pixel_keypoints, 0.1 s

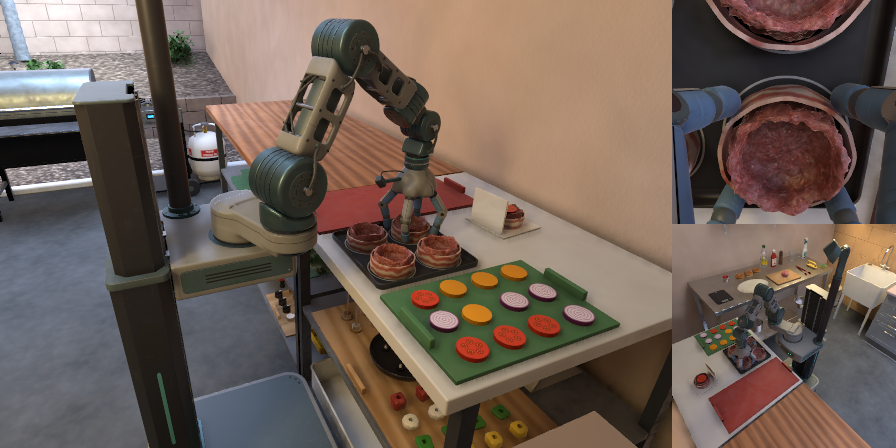R 191 5 1128, -1 90 44, 37 -41 84, 97, tips 0 -56 157, 59 0 157, 0 59 158, -57 0 158. Base. Camera 527, 1 -90 -44

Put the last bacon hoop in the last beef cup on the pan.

R577435500568517496578486503t500493500i506500500m500505500r494500500 B500500500
